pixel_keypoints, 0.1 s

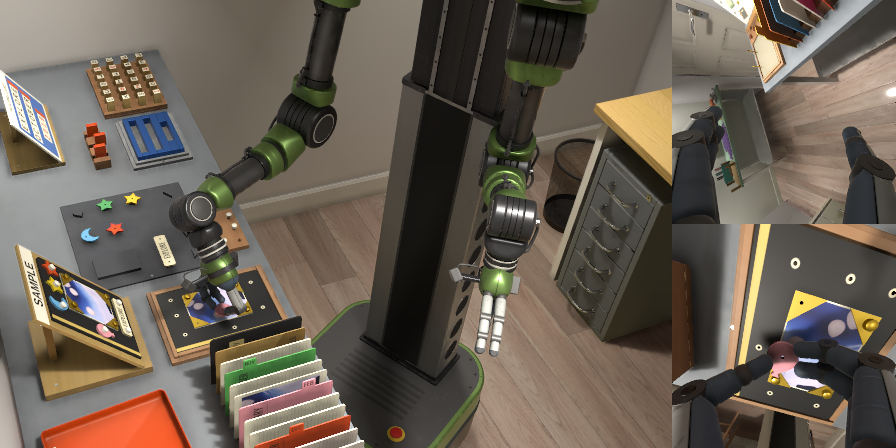R -237 179 1848, -2 76 64, -71 -46 53, 19, tips 0 -19 129, 12 18 130, -12 17 130. L 261 216 1559, -21 97 -11, 7 13 99, 126, tips 0 75 145, 12 -74 147, -12 -74 147. Base. Camera 1434, 8 -73 -68

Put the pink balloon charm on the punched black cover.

R394582496402648498394639494t500503499i500498500m500498499 L658581500 B500500500
